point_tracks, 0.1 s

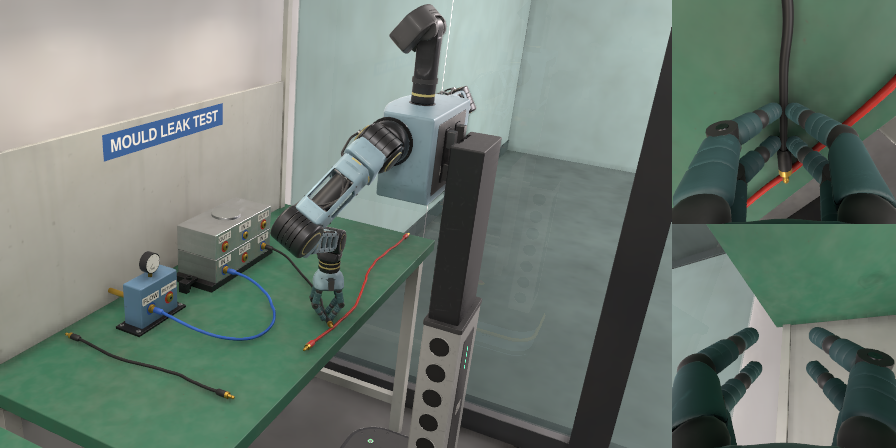R 19 -166 2374, -49 51 71, -67 29 -68, 44, tips 19 -30 131, 19 30 131, -19 30 131, -19 -30 131. L -28 247 1859, -7 92 37, 98 -1 21, 2, tips 19 9 132, 19 -10 133, -19 -11 133, -19 10 133. Base. Camera 948, 7 -92 -38
0: (357.7, 157.0, 2.289)
1: (346.4, 174.3, 2.396)
2: (334.3, 178.7, 2.352)
3: (0.019, -0.030, 0.131)
4: (0.019, 0.030, 0.131)
5: (-0.019, 0.030, 0.131)
6: (-0.019, -0.030, 0.131)
10: (327.8, 272.6, 1.814)
11: (328.9, 310.9, 1.861)
12: (321.1, 311.2, 1.857)
13: (0.019, 0.009, 0.132)
14: (0.019, -0.010, 0.133)
15: (-0.019, -0.011, 0.133)
16: (-0.019, 0.010, 0.133)
base: (0.000, 0.000, 0.000)

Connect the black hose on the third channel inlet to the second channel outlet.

0: (357.5, 157.0, 2.289)
1: (346.2, 174.3, 2.396)
2: (334.1, 178.7, 2.352)
5: (-0.019, 0.031, 0.131)
6: (-0.019, -0.031, 0.131)
10: (327.3, 268.3, 1.809)
11: (328.2, 306.7, 1.856)
12: (321.2, 307.0, 1.852)
13: (0.019, -0.028, 0.105)
14: (0.019, 0.038, 0.087)
15: (-0.019, 0.038, 0.087)
16: (-0.019, -0.038, 0.087)
